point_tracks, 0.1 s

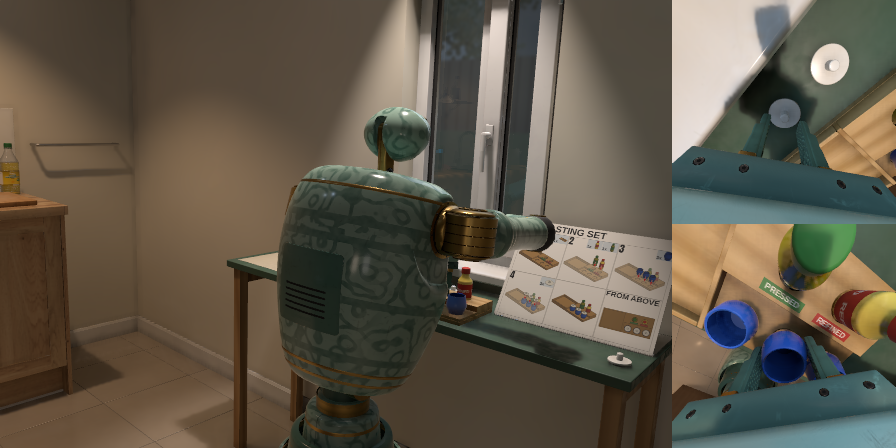R 286 194 1687, -4 99 17, 100 3 4, 56. L 307 161 1942, -3 98 17, -24 16 -96, 37. Base. Camera 1314, 3 -98 -17
0: (437.0, 249.6, 1.668)
1: (421.1, 290.0, 1.686)
2: (447.3, 290.7, 1.689)
10: (429.9, 236.1, 1.922)
11: (426.9, 273.7, 1.915)
12: (428.4, 269.6, 1.970)
base: (0.000, 0.000, 0.000)

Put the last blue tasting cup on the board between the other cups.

0: (436.9, 251.0, 1.666)
1: (422.0, 291.4, 1.685)
2: (446.1, 292.1, 1.687)
10: (430.0, 236.1, 1.921)
11: (427.0, 273.7, 1.915)
12: (428.4, 269.6, 1.969)
